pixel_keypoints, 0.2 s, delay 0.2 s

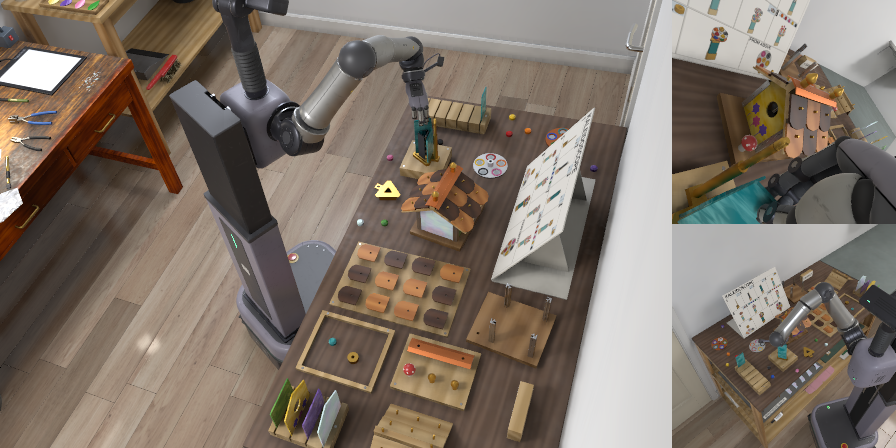R 247 -296 1964, 14 66 74, 7 74 -67, 0, tips 13 34 105, 21 45 106, 5 46 105, -8 34 48. Base. Camera 1527, -13 -63 -77

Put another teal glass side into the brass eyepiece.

R583297503t502513495i498494498m500494498r500500500
